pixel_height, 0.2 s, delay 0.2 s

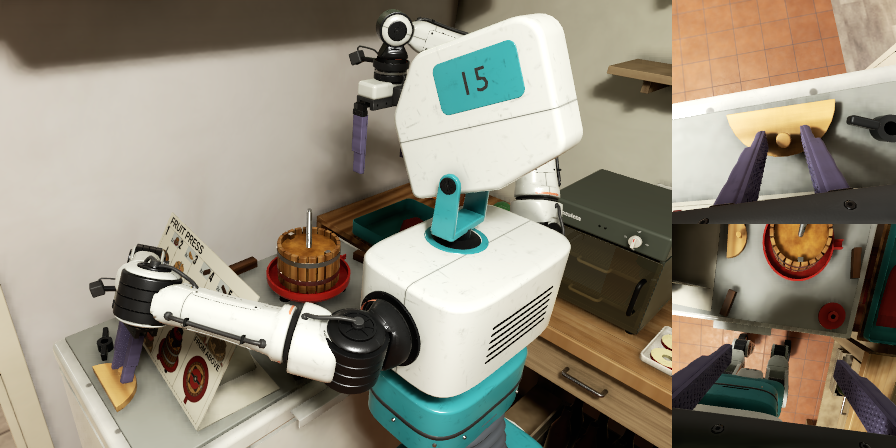R 112 386 1010, 0 100 0, 75 0 66, 128. L -429 814 823, -26 94 -22, -64 1 77, 42. Base. Camera 861, 2 47 88, 100 -4 0

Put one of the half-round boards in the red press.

R382158475 L122369046500500500467 B500500500
